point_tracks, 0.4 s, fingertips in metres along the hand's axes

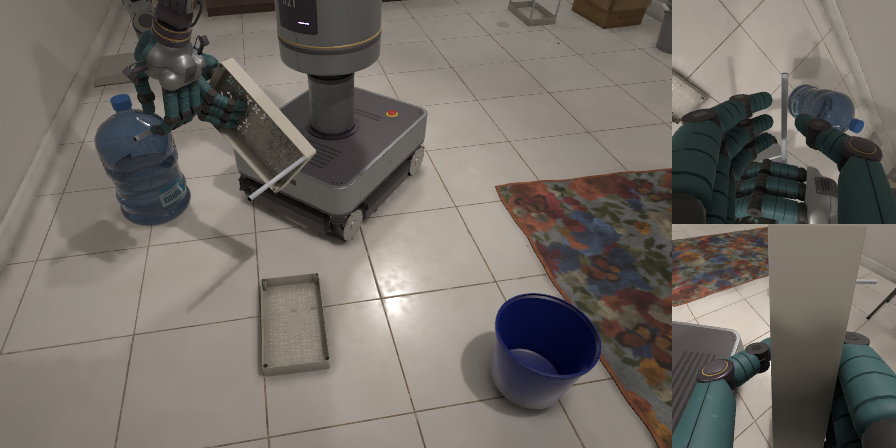R -281 -318 1394, 73 69 -1, -50 51 -70, 0, tips 0 -20 232, 37 6 229, 0 5 229, -37 5 229. L -456 -285 1262, -38 57 73, -77 -64 10, 33, tips 0 32 232, 37 -30 234, 0 -29 234, -37 -30 235. Camera 1291, -2 -74 -68
0: (205.7, 82.4, 1.396)
1: (238.5, 109.9, 1.401)
2: (234.0, 112.4, 1.388)
3 thumb: (0.000, -0.020, 0.232)
4 index: (0.037, 0.006, 0.229)
5 middle: (0.000, 0.005, 0.229)
6 ring: (-0.037, 0.005, 0.229)
10: (163.5, 75.6, 1.174)
11: (150.1, 106.1, 1.264)
12: (165.2, 118.7, 1.259)
13 thumb: (0.000, 0.032, 0.232)
14 index: (0.037, -0.030, 0.234)
15 middle: (0.000, -0.029, 0.234)
16 ring: (-0.037, -0.030, 0.235)

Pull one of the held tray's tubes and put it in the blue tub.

0: (205.6, 82.5, 1.397)
1: (238.4, 109.9, 1.401)
2: (233.9, 112.4, 1.387)
3 thumb: (0.000, 0.004, 0.221)
4 index: (0.037, -0.005, 0.223)
5 middle: (0.000, -0.006, 0.223)
6 ring: (-0.037, -0.002, 0.226)
10: (160.6, 88.1, 1.203)
11: (148.0, 116.9, 1.294)
12: (162.7, 129.3, 1.289)
16 ring: (-0.037, -0.031, 0.235)
